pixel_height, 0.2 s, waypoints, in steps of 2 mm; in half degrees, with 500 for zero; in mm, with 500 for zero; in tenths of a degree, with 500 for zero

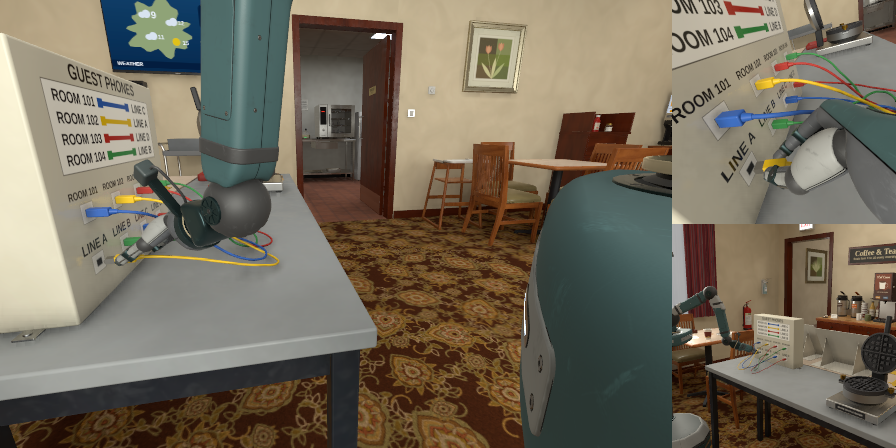R -311 177 442, -84 53 -11, -14 0 99, 4, tips 16 32 125, 16 56 126, 6 45 63. Base. Camera 1023, 0 28 96, 100 0 0

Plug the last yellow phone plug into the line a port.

R125254423501499500496t501513496i502486495m500500500 B500500500
